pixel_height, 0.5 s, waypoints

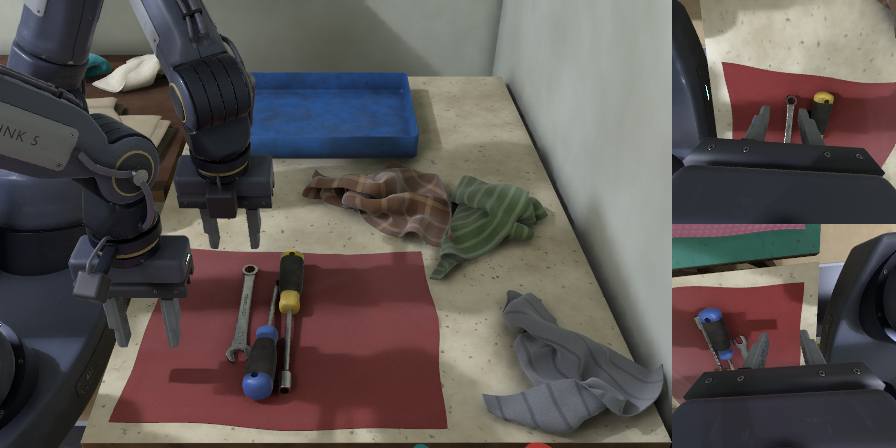R -206 545 543, 0 100 0, -100 0 0, 44. L -131 540 711, 1 99 16, 100 -1 -1, 41. Base. Camera 611, 0 59 81, 100 0 0

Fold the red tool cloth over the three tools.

R148333066500500500500 L176243066482500500500
